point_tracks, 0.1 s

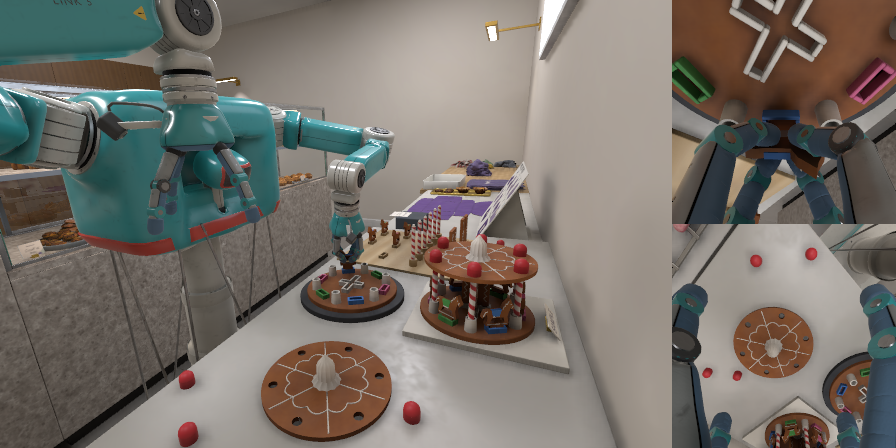R -163 -18 422, 5 96 26, 46 -26 85, 126, tips 0 -73 123, 72 0 123, 0 72 123, -72 0 123. L 28 81 834, 2 87 49, -65 39 -66, 12, tips 0 13 123, 13 0 123, 0 -12 123, -11 0 123. Base. Camera 1224, -5 -96 -27
0: (192.1, 109.8, 0.391)
1: (154.5, 223.7, 0.360)
2: (246.4, 198.0, 0.484)
3: (0.000, -0.073, 0.123)
4: (0.072, 0.000, 0.123)
5: (0.000, 0.072, 0.123)
6: (-0.072, 0.000, 0.123)
10: (345.8, 212.9, 0.775)
11: (342.2, 258.0, 0.824)
12: (350.0, 252.3, 0.845)
13: (0.000, 0.013, 0.123)
14: (0.013, 0.000, 0.123)
15: (0.000, -0.012, 0.123)
16: (-0.011, 0.000, 0.123)
base: (0.000, 0.000, 0.000)

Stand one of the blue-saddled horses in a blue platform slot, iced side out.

0: (192.3, 109.9, 0.391)
1: (154.6, 223.8, 0.360)
2: (246.5, 198.1, 0.485)
10: (345.5, 211.4, 0.787)
11: (343.8, 257.0, 0.830)
12: (348.8, 253.8, 0.843)
13: (0.000, 0.009, 0.121)
14: (0.005, 0.001, 0.119)
15: (0.001, -0.004, 0.120)
16: (-0.004, 0.001, 0.120)
